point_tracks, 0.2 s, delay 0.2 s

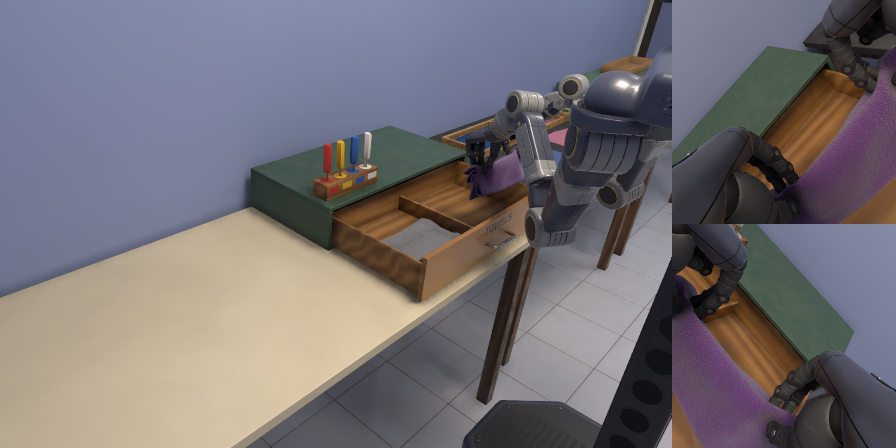R 522 -211 1552, -4 87 48, -88 -26 39, 11, tips 16 32 124, 25 57 126, 7 58 126, -10 43 56, -22 42 51. L 401 -156 1453, -4 87 48, 46 45 -77, 8, tips 14 -33 124, 24 -56 126, 6 -57 125, -10 -43 56, -22 -42 51. Base. Camera 1538, 4 -87 -49
0: (521.5, 111.3, 1.494)
1: (518.0, 152.2, 1.546)
2: (507.5, 150.0, 1.558)
3: (0.016, 0.032, 0.124)
4: (0.025, 0.057, 0.126)
5: (0.007, 0.058, 0.126)
6: (-0.010, 0.043, 0.056)
7: (-0.022, 0.042, 0.051)
10: (488.9, 124.2, 1.395)
11: (484.4, 168.2, 1.442)
12: (477.4, 164.4, 1.464)
13: (0.014, -0.033, 0.124)
14: (0.024, -0.056, 0.126)
15: (0.006, -0.057, 0.125)
16: (-0.010, -0.043, 0.056)
17: (-0.022, -0.042, 0.051)
base: (0.000, 0.000, 0.000)

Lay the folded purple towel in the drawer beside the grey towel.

0: (514.6, 131.1, 1.524)
1: (509.7, 170.3, 1.578)
2: (502.9, 168.8, 1.585)
3: (0.016, 0.048, 0.120)
4: (0.022, 0.047, 0.123)
5: (0.006, 0.050, 0.122)
7: (-0.021, 0.042, 0.051)
10: (483.3, 144.8, 1.421)
11: (478.1, 186.8, 1.472)
12: (473.3, 184.0, 1.487)
13: (0.016, -0.047, 0.120)
14: (0.022, -0.048, 0.122)
15: (0.006, -0.050, 0.122)
17: (-0.021, -0.042, 0.051)
